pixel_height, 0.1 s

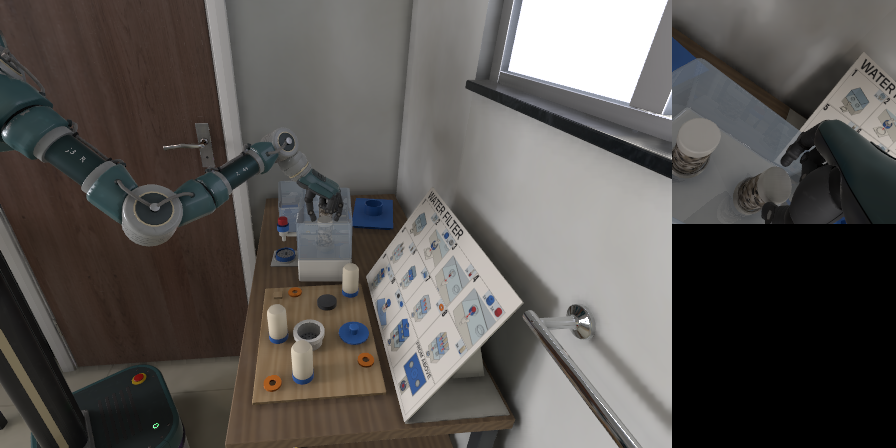R -28 461 869, 0 100 1, 100 0 1, 28, tips 15 18 124, 15 76 125, 7 45 63, -10 43 56, -22 42 50. Base. Camera 628, 0 49 87, 100 0 0

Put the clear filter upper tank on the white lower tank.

R324206194500501499501t500499500i500501500m500500506r500498506l501498505 B500500500
